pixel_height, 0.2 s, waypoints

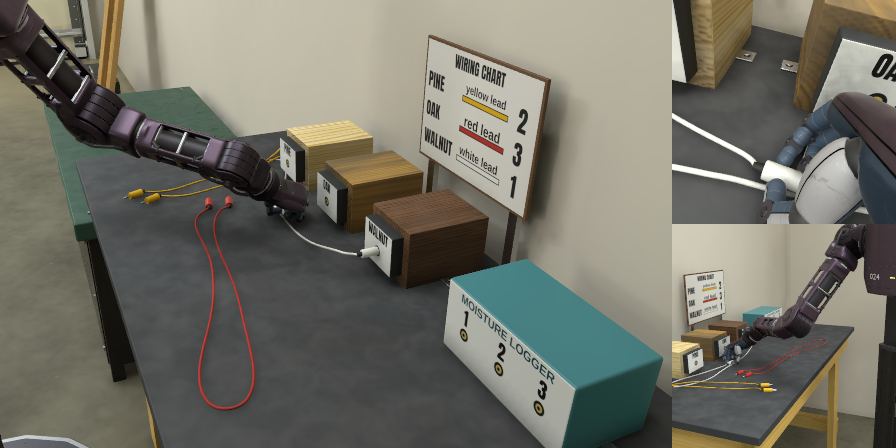R -85 585 1155, -10 88 46, 98 0 22, 6, tips 14 23 90, 16 47 92, 5 36 62, -8 34 56, -18 33 50. Base. Camera 586, 1 46 89, 100 -2 0

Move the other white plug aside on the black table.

R286211005500500500494t501512496i501492494m500500497r500500498l501500498
